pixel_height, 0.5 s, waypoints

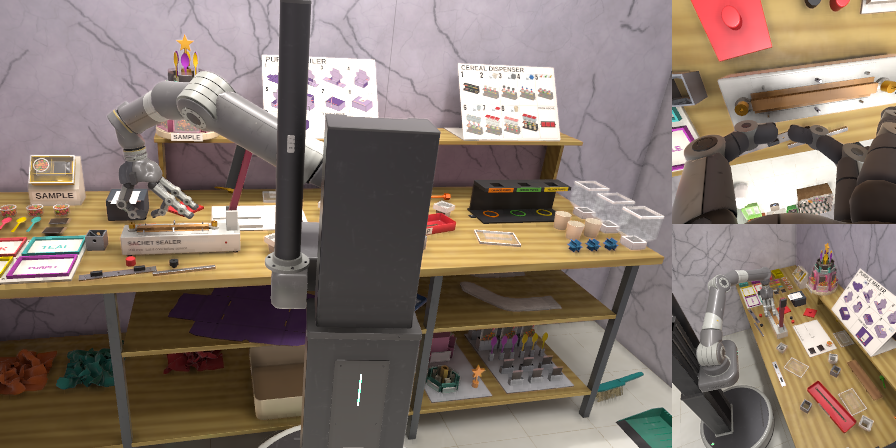R -496 622 1399, 14 99 0, 99 -14 6, 11, tips 0 -20 157, 30 123 158, 0 15 159, -30 121 161. Base. Camera 739, 3 40 92, 100 -7 0

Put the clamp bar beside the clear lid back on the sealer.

R212225113498471502504t500499501i500500499m500503501r500505496 B500500500
